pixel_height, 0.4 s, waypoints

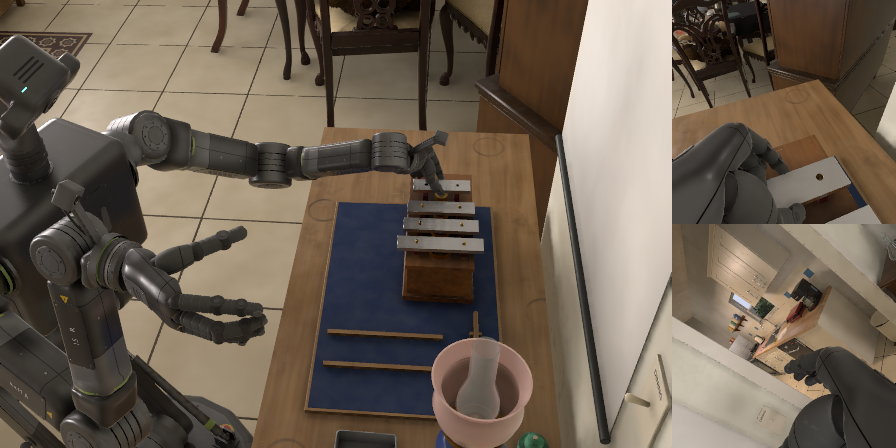R -130 604 570, 97 -2 23, 23 8 -97, 96, tips 15 -12 123, 21 106 124, 4 106 125, -13 107 122, -28 104 102. L 181 1072 1263, 48 88 -5, -11 0 -99, 19, tips 15 -23 124, 15 -69 125, 7 -45 62, -10 -43 56, -22 -42 51. Base. Camera 1233, -3 68 73, 100 5 0

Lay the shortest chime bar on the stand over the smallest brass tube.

R243271629500500500500 L439188146500500500484t501485497i502515496m500500500r501501500l500500500 B500500500
